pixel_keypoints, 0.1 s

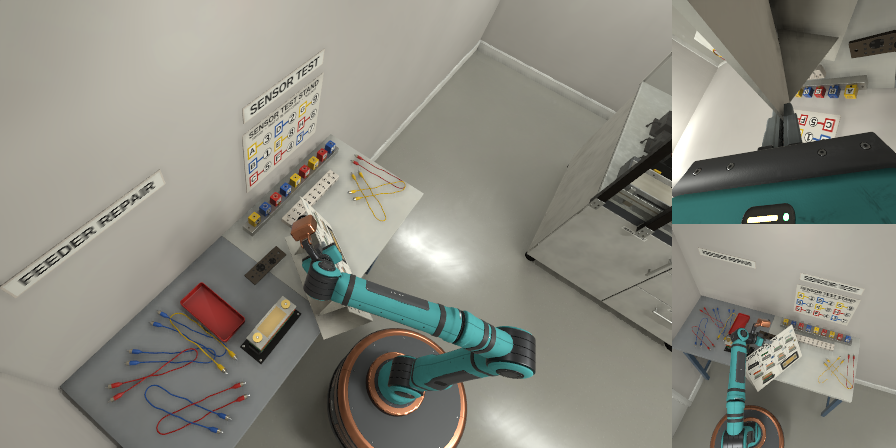R -44 71 1220, -3 -35 94, -87 47 14, 3. Camera 1339, 15 -51 -85

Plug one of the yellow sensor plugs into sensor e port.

R485557502487531502483533501
